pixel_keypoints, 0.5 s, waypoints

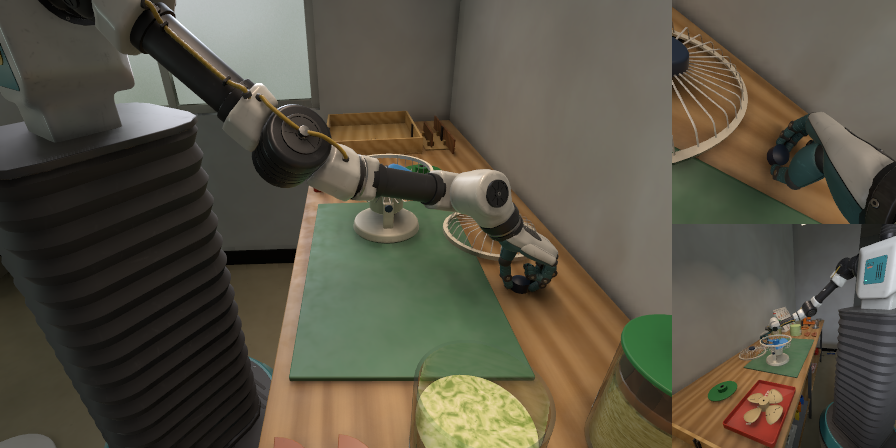R 349 109 729, 5 87 49, 100 -3 -5, 26, tips 15 25 125, 24 68 126, 6 65 126, -10 40 66, -21 39 59. Base. Camera 490, -5 -87 -49

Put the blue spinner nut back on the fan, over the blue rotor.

R698495493676578493692577494t501515497i499493498m500496498r500500495l501500497 B500500501
